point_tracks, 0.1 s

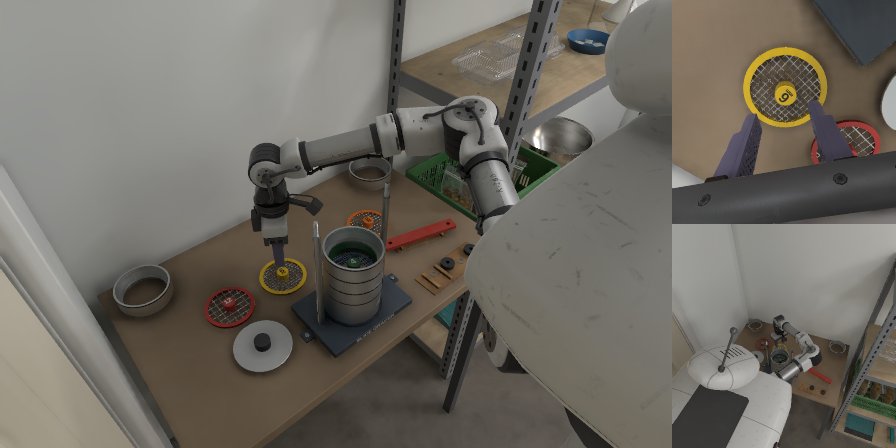R -121 60 1010, 2 74 67, 13 66 -74, 46. Base. Camera 809, -2 -73 -68
0: (272.2, 208.0, 0.930)
1: (277.7, 240.2, 1.035)
2: (278.9, 262.1, 0.986)
base: (0.000, 0.000, 0.000)

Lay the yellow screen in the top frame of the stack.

0: (273.0, 214.1, 0.942)
1: (278.4, 245.4, 1.046)
2: (279.4, 267.3, 0.997)
